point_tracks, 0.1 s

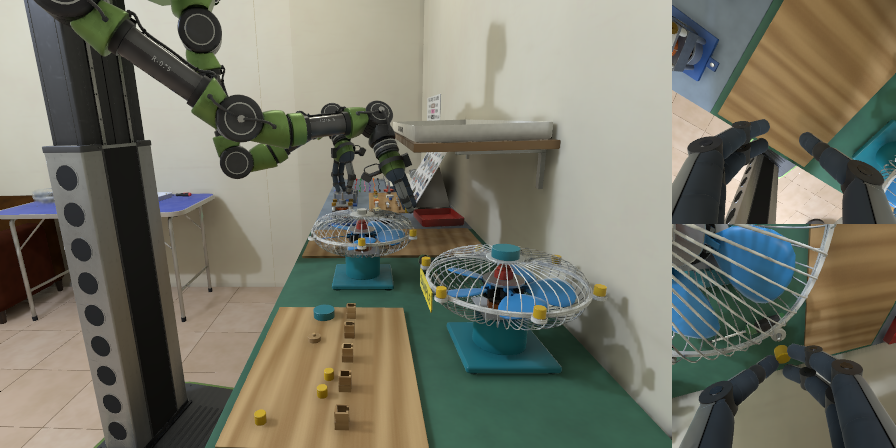R 190 -49 1050, 42 82 38, 6 -45 89, 6, tips 0 -14 146, 12 12 147, -12 5 145. L 28 -118 1320, 3 97 25, 45 21 -87, 32, tips 0 25 145, 12 -24 146, -12 -24 146. Base. Camera 407, -3 -97 -25
0: (391.0, 163.7, 1.003)
1: (408.5, 206.1, 1.038)
2: (407.5, 202.0, 1.061)
3: (0.000, -0.014, 0.146)
4: (0.012, 0.012, 0.147)
5: (-0.012, 0.005, 0.145)
10: (342.6, 150.2, 1.290)
11: (347.4, 188.3, 1.298)
12: (340.0, 186.1, 1.343)
13: (0.000, 0.025, 0.145)
14: (0.012, -0.024, 0.146)
15: (-0.012, -0.024, 0.146)
base: (0.000, 0.000, 0.000)

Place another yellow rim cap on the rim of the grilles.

0: (390.4, 168.4, 1.008)
1: (407.4, 210.1, 1.045)
2: (406.6, 206.9, 1.063)
3: (0.000, -0.012, 0.145)
4: (0.012, 0.006, 0.145)
5: (-0.012, 0.006, 0.146)
10: (342.6, 150.2, 1.290)
11: (347.4, 188.3, 1.298)
12: (339.9, 186.1, 1.343)
